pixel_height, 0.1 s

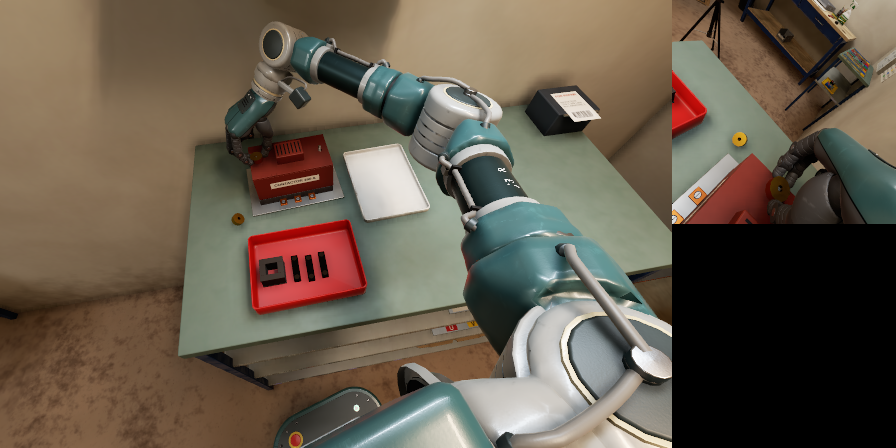R -172 487 485, 0 100 0, -90 0 -44, 19, tips 14 30 124, 24 65 125, 6 63 125, -10 40 63, -21 39 57. Base. Head -24 57. Camera 605, 0 84 54, 100 0 0

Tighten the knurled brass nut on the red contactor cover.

R255154118500548501485t502510497i499495499m500495498r500500498l501501498 B500500500
